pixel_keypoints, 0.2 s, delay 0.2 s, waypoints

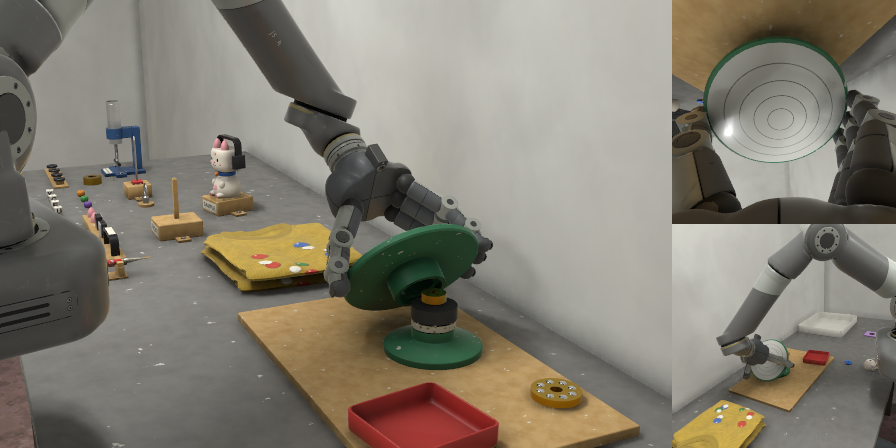R 96 53 1088, 43 77 -48, 87 -21 44, 152, tips 0 -105 167, 30 88 178, 0 92 177, -30 87 179. Camera 453, -1 -96 -28

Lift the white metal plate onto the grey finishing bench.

R530441504t500524510i500482505m500482506r500487504
